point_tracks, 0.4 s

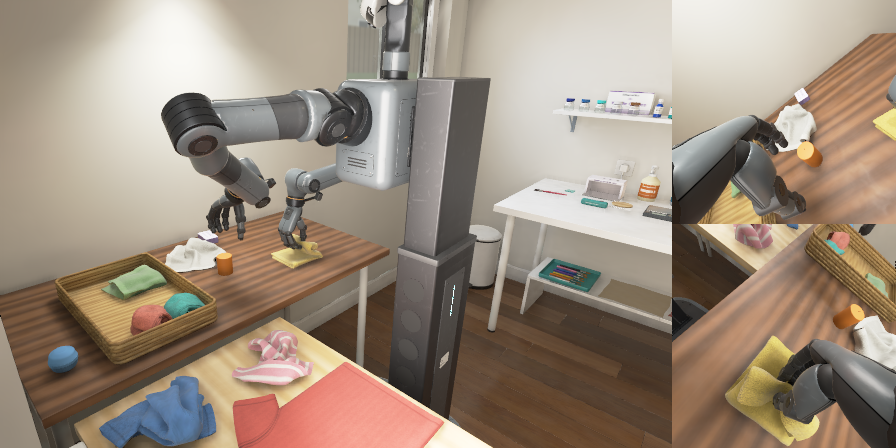R -123 66 1452, 31 74 60, -65 62 -43, 7, tips 17 36 122, 25 60 124, 6 60 124, -13 56 121. L -308 21 1234, -3 93 36, 75 26 -61, 69, tips 17 -4 123, 27 -89 124, 6 -90 124, -16 -90 121. Base. Camera 1378, 2 -93 -36
0: (286.4, 216.1, 1.380)
1: (302.1, 239.4, 1.458)
2: (296.7, 244.4, 1.447)
3: (0.017, 0.036, 0.122)
4: (0.025, 0.060, 0.124)
5: (0.006, 0.060, 0.124)
6: (-0.013, 0.056, 0.121)
10: (228.0, 190.9, 1.191)
11: (239.8, 234.1, 1.206)
12: (221.9, 226.0, 1.261)
13: (0.017, -0.004, 0.123)
14: (0.027, -0.089, 0.124)
15: (0.006, -0.090, 0.124)
16: (-0.016, -0.090, 0.121)
base: (0.000, 0.000, 0.000)

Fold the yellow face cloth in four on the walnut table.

0: (284.5, 218.4, 1.378)
1: (300.3, 241.6, 1.455)
2: (296.3, 245.4, 1.447)
3: (0.018, 0.047, 0.119)
4: (0.024, 0.054, 0.122)
5: (0.006, 0.058, 0.123)
6: (-0.013, 0.055, 0.121)
10: (228.0, 190.9, 1.190)
11: (239.9, 234.2, 1.206)
12: (221.9, 226.0, 1.261)
14: (0.027, -0.090, 0.124)
